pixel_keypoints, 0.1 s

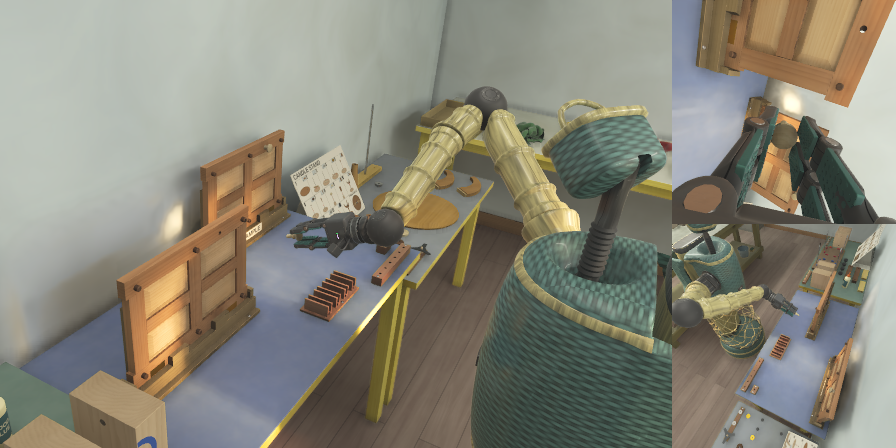R -83 28 1499, -85 8 52, -26 -92 -28, 24. Base. Camera 995, 8 -88 -46

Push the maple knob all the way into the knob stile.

R495523474454529472451511472 B500500500
